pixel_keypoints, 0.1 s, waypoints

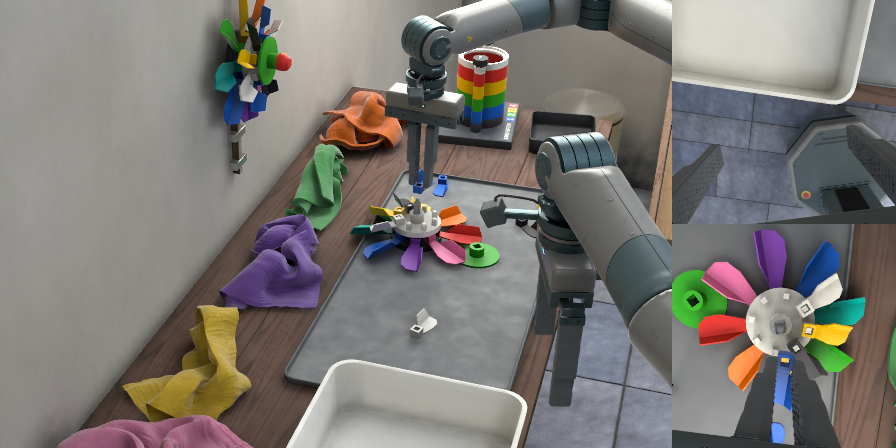R 151 -82 1993, -1 86 51, -91 -22 35, 15. L 259 161 1342, 0 86 51, 3 -51 86, 128. Camera 1048, 0 -86 -51

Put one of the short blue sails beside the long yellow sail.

R592358506594450506584447504 L723575500
